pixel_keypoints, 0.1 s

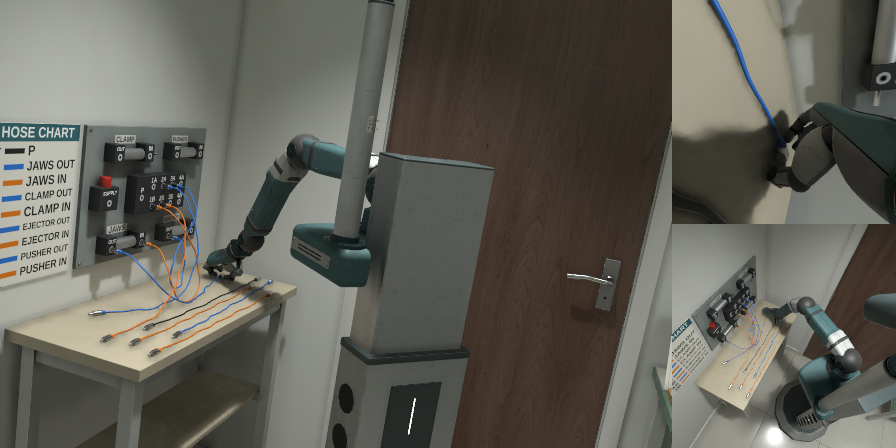R -367 171 2167, -2 69 72, -94 -25 22, 11, tips 17 29 106, 18 66 108, 6 44 74. Base. Camera 602, 15 -97 -18

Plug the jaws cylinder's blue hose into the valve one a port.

R381542500389580500382577500t500504500i500494500m500500500 B500500500
